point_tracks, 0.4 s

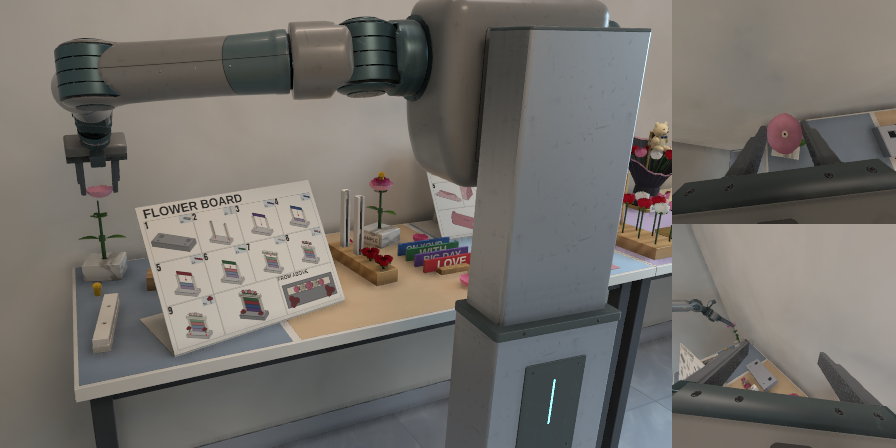R 198 -400 1577, -91 26 31, 31 -4 95, 128. L -584 -90 1399, -26 60 76, 91 -12 41, 61. Base. Camera 585, 1 -95 -31
0: (448.3, 64.3, 1.540)
1: (400.9, 73.8, 1.507)
2: (411.0, 84.3, 1.647)
10: (95.5, 153.0, 1.308)
11: (115.9, 185.0, 1.416)
12: (80.4, 188.1, 1.383)
base: (0.000, 0.000, 0.000)

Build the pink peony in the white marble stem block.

0: (448.7, 64.2, 1.539)
1: (401.2, 73.6, 1.506)
2: (411.3, 84.2, 1.647)
10: (93.0, 158.0, 1.316)
11: (112.9, 189.4, 1.423)
12: (78.3, 192.4, 1.391)
base: (0.000, 0.000, -0.001)
